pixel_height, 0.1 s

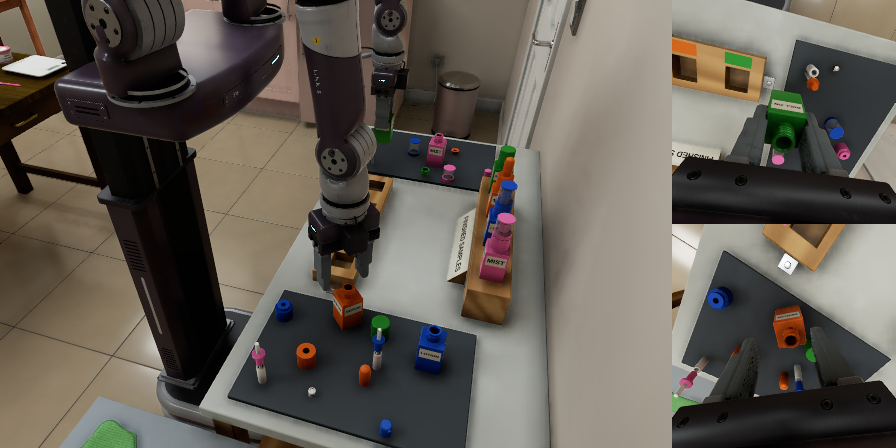R 14 539 549, 0 100 0, 90 0 43, 57. L 111 498 1007, 1 100 0, 26 0 97, 37. Base. Camera 646, 0 62 78, 100 -1 0

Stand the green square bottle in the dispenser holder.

R342272107 L380138127500503501497 B500500500
